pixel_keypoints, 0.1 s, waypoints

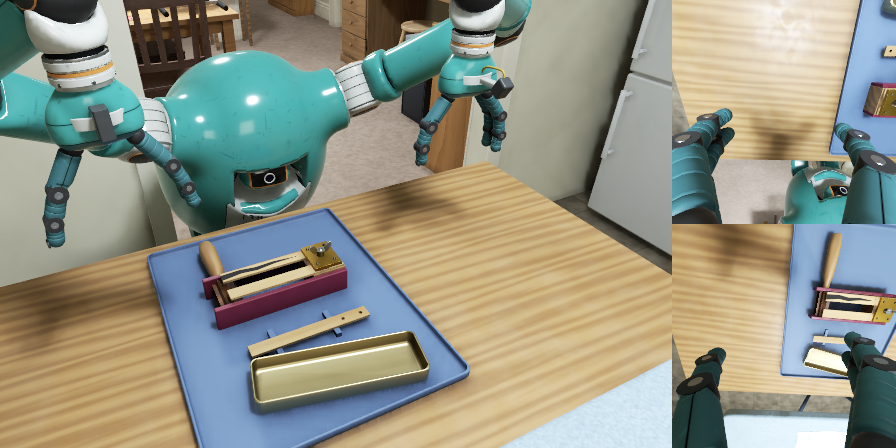R -236 -14 571, 4 83 55, 83 -33 44, 126, tips 0 -75 146, 12 74 147, -12 74 147. L 191 -120 796, 1 83 56, -91 24 -33, 114, tips 0 66 146, 12 -64 147, -12 -64 147. Base. Camera 531, -1 -83 -56

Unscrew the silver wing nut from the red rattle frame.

R285336551266528527371439558 L604284477562403501631395459t500489500i500517500m500517500 B499500500
